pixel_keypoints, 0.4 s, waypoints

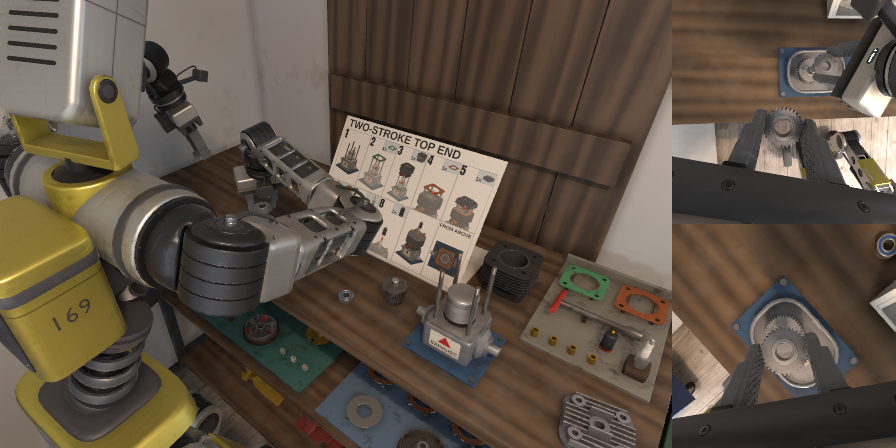R -177 -47 1062, -11 58 81, 94 -20 27, 42. L -298 -164 980, 27 67 69, 58 45 -67, 35. Base. Camera 679, -1 -82 -57

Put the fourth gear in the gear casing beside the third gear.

R422422511412475512433468510 L337318500367390512364385488 B500500500
